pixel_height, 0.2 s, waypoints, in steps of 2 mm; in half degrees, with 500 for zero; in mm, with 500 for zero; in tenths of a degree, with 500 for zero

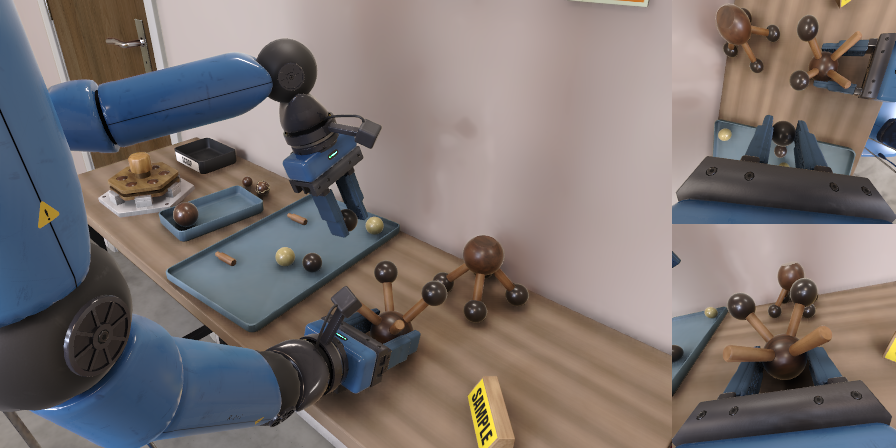R 56 498 564, 66 29 70, 73 0 -69, 58. L 3 383 671, 31 95 2, -66 23 -71, 32. Base. Camera 1327, -2 50 86, 100 4 0

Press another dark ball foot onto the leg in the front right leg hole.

R389331413500499500490 L363240472504532518469 B500500500
